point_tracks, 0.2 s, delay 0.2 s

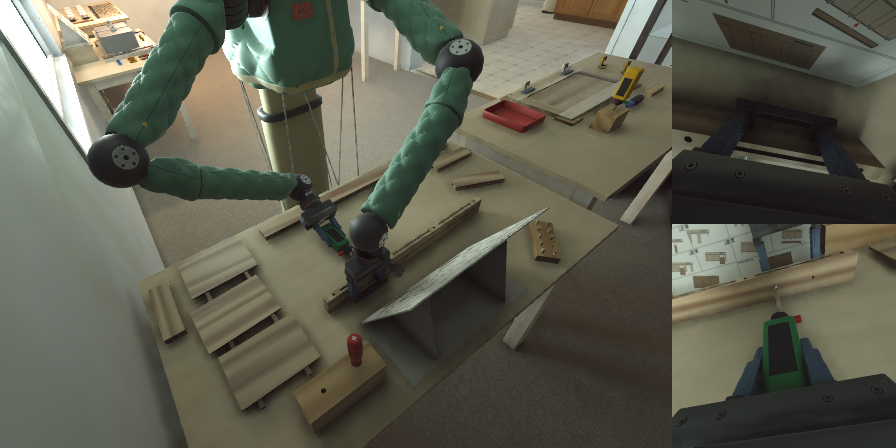R -2 46 1040, 56 79 -24, -80 45 -39, 42. L 83 164 901, 5 70 71, -80 45 -39, 86. Base. Camera 782, -7 -72 -69
0: (313.3, 207.8, 1.069)
1: (342.4, 233.3, 1.052)
2: (326.4, 242.6, 1.028)
10: (366.8, 255.7, 0.815)
11: (350.6, 294.4, 0.880)
12: (380.6, 273.8, 0.921)
base: (0.000, 0.000, 0.000)

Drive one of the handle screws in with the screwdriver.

0: (314.8, 209.2, 1.063)
1: (342.8, 235.6, 1.045)
2: (329.4, 243.5, 1.024)
10: (366.7, 255.5, 0.815)
11: (352.0, 293.2, 0.882)
12: (379.2, 274.6, 0.919)
